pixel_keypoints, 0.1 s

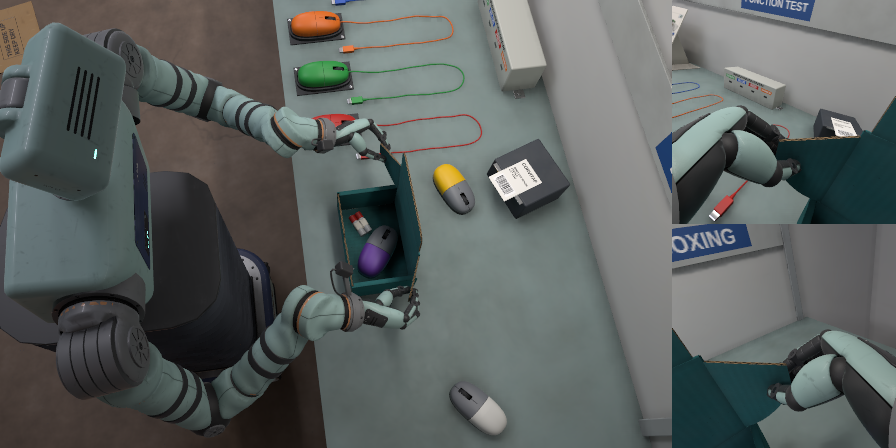R 132 123 1059, 56 -41 72, 75 62 -23, 0, tips 12 32 104, 18 43 105, 3 47 106. L 93 -134 1152, 71 61 34, -55 79 -28, 0, tips 12 -33 104, 18 -43 105, 3 -48 105. Base. Camera 1182, 0 -34 -94

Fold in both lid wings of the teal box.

R522638508558586505564594506t502509497i500496499m501494497 L492353493537414496541405495t502492497i499503499m500505498 B500500500
